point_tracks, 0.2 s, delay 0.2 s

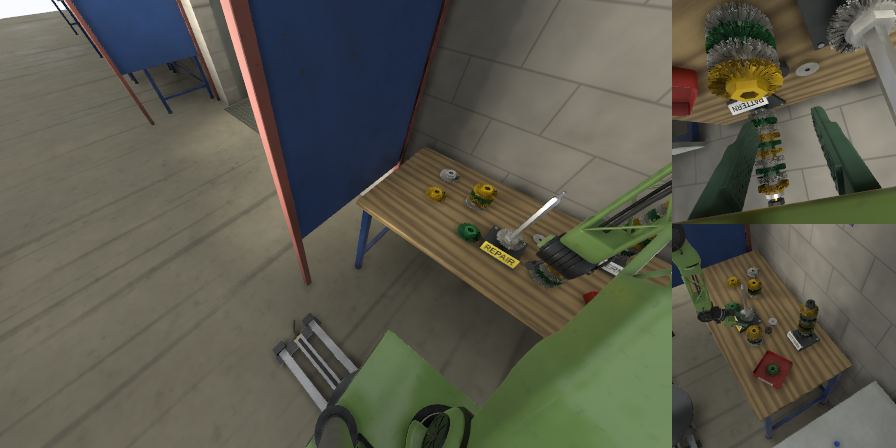R 733 91 734, 67 5 74, -52 -69 51, 54. Base. Camera 801, 0 -59 -81
0: (561.7, 252.5, 0.645)
1: (570.4, 259.5, 0.715)
2: (547.2, 242.6, 0.753)
base: (0.000, 0.000, 0.000)

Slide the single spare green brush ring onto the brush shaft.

0: (528.0, 242.1, 0.691)
1: (532.8, 243.2, 0.777)
2: (510.6, 231.0, 0.807)
